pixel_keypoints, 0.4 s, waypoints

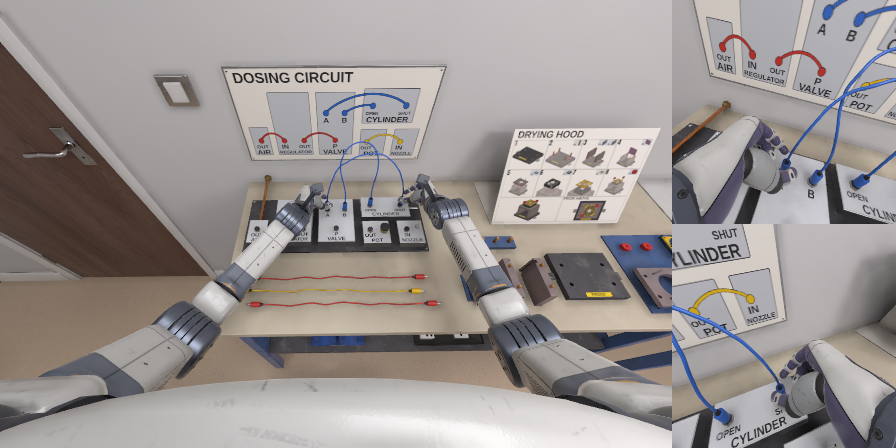R 218 -90 877, -55 9 83, 58 -68 46, 11, tips 15 28 125, 15 66 126, 7 43 74, -10 40 66, -21 39 59. L -31 -73 865, 63 9 77, 50 72 -49, 12, tips 15 -28 125, 15 -65 125, 6 -44 74, -10 -40 66, -22 -39 59. Base. Head 0 55. Camera 754, 0 -57 -82

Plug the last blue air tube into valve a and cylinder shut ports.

R599446500565460503568453498t499506500i500493500m500500500r500500500l500500499 L461453501490467504488460499t500493500i500506500m500500500r500500500l500500499 B500500500
